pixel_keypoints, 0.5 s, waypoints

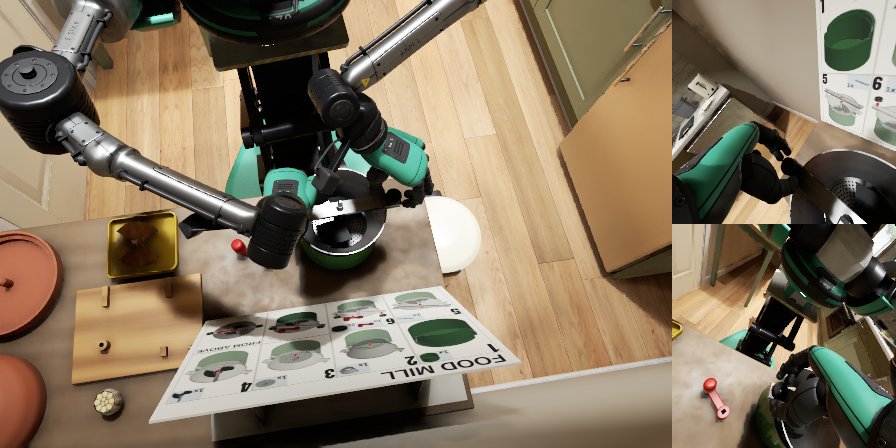R -81 -16 715, -1 37 93, 0 -93 37, 30, tips 15 25 124, 24 69 126, 6 70 125, -10 40 66, -21 39 60. L 94 -48 726, 1 35 94, -96 -25 10, 30, tips 15 -24 125, 23 -69 125, 6 -69 125, -10 -40 66, -21 -39 59. Base. Camera 800, 0 -36 -93

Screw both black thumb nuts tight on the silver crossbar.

R439432501447494507449473494t501517496i499489498m500490499r500500498l500500498 L567401500550451499564458502t501491498i500510500m500506499l500500500 B500500500
